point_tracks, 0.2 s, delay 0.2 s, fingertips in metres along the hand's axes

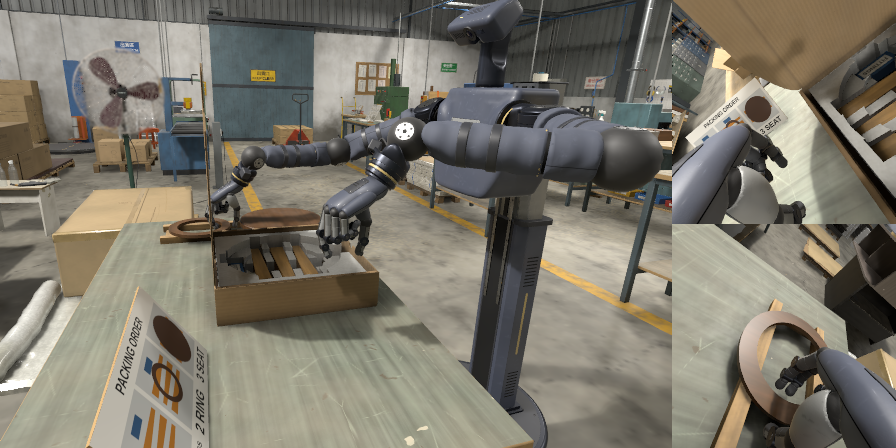R -341 0 1298, 4 95 31, -99 8 -10, 39, tips 15 20 124, 24 74 125, 6 74 125, -10 40 66, -21 39 59. L 14 46 750, -3 96 29, 95 -7 30, 27, tips 15 -18 125, 15 -75 125, 6 -43 74, -10 -40 66, -21 -39 60. Base. Camera 428, 3 -95 -30
0: (219.5, 184.9, 1.261)
1: (234.2, 222.3, 1.301)
2: (214.6, 223.7, 1.295)
3 thumb: (0.015, 0.020, 0.124)
4 index: (0.024, 0.074, 0.125)
5 middle: (0.006, 0.074, 0.125)
6 ring: (-0.010, 0.040, 0.066)
7 little: (-0.021, 0.039, 0.059)
10: (345.0, 182.5, 0.715)
11: (354.9, 247.7, 0.757)
12: (330.2, 249.9, 0.743)
13 thumb: (0.015, -0.018, 0.125)
14 index: (0.015, -0.075, 0.125)
15 middle: (0.006, -0.043, 0.074)
16 ring: (-0.010, -0.040, 0.066)
17 little: (-0.021, -0.039, 0.060)
base: (0.000, 0.000, 0.000)

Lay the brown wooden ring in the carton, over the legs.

0: (219.3, 185.4, 1.261)
1: (230.8, 223.0, 1.300)
2: (217.6, 224.0, 1.296)
3 thumb: (0.015, 0.029, 0.124)
4 index: (0.024, 0.068, 0.125)
5 middle: (0.006, 0.067, 0.125)
6 ring: (-0.010, 0.040, 0.065)
10: (344.9, 182.5, 0.715)
11: (355.0, 247.6, 0.757)
12: (330.1, 249.9, 0.743)
14 index: (0.015, -0.076, 0.126)
16 ring: (-0.010, -0.041, 0.067)
17 little: (-0.021, -0.039, 0.059)
